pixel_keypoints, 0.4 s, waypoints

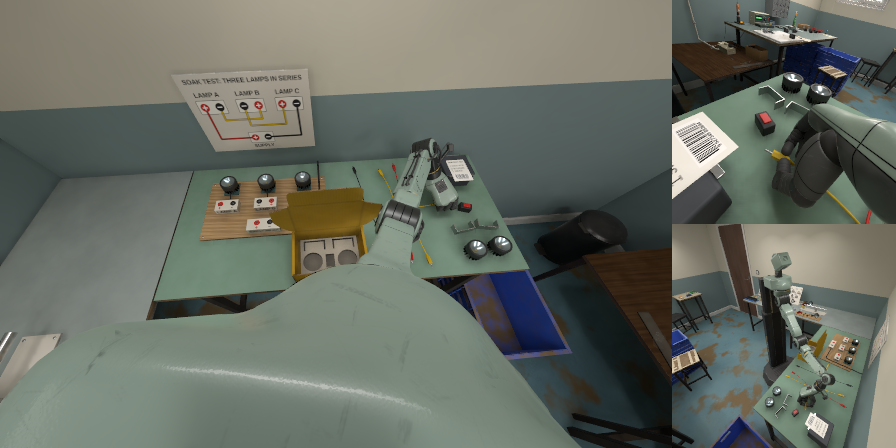R 435 -90 910, 32 28 91, 41 82 -40, 0, tips 22 41 128, 25 66 130, 8 52 85, -13 49 76. Base. Camera 755, 0 -50 -86

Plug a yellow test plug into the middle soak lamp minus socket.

R610444489605461491608466491t500506498i501493497m500500494r500501495 B500500501
